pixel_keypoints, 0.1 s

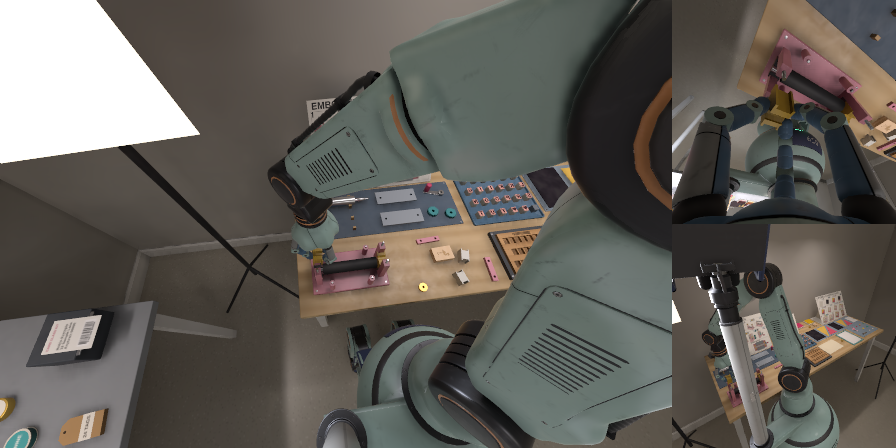R -36 68 558, 6 56 83, 99 -15 3, 19, tips 0 -26 148, 10 8 147, -11 8 147. Base. Camera 694, 0 -48 -88

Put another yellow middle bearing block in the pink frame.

R478505528479546523489544522t500517493i497490496m503490496 B500500500
